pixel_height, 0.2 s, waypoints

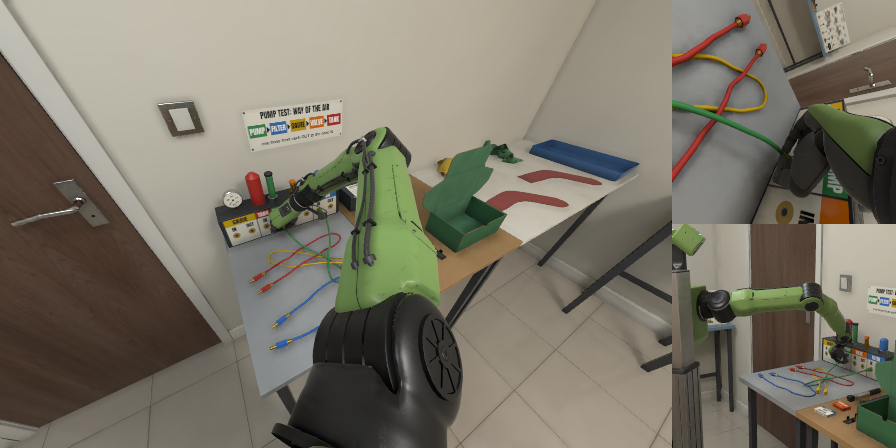R -191 535 611, -20 86 46, -86 6 -50, 0, tips 18 35 107, 19 55 109, 7 44 74, -10 40 66. Base. Head -69 40. Camera 572, 0 64 77, 100 0 0

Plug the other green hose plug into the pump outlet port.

R282226040503500496500t501512493i503488492m500500498r500500498 B500500500
